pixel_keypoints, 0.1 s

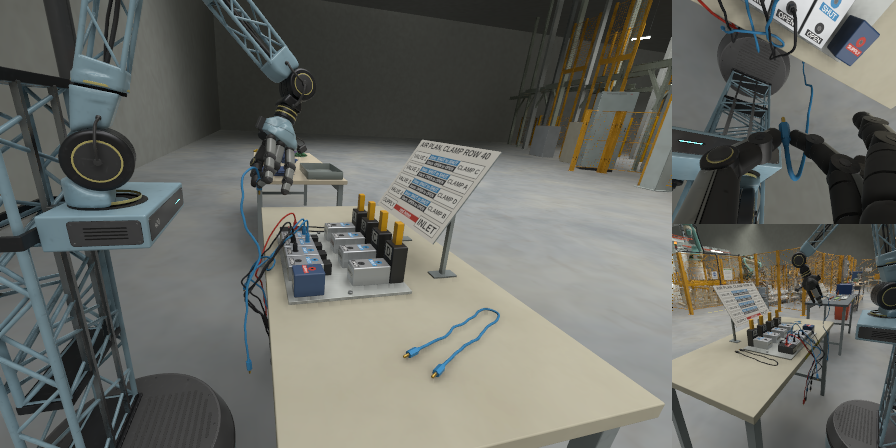R -207 -120 833, -36 93 -7, 64 19 -75, 6, tips 0 -14 175, 30 95 176, 0 15 178, -30 107 171. Base. Camera 1309, 5 -94 -32

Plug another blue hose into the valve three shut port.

R454396526438455523441456531t500529483i500500500m500452468r500500499 B500500500
